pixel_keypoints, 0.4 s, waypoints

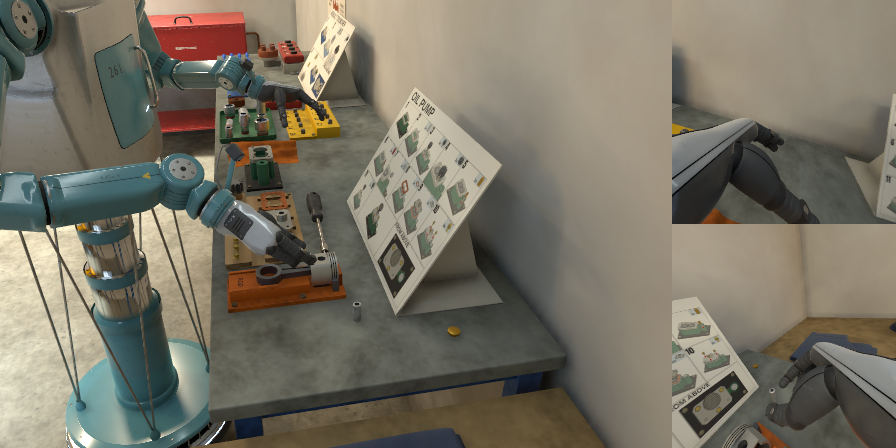R -52 43 862, 70 37 62, 44 46 -77, 15, tips 15 27 124, 15 69 125, 7 43 73. L -84 -272 1380, 51 81 -28, -79 32 -53, 96, tips 15 12 123, 21 -106 124, 4 -106 125. Base. Camera 588, -1 -86 -50

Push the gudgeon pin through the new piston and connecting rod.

R424576437474586461490603460t500499500i500501501m500500502 L444290500t500500500 B500500500
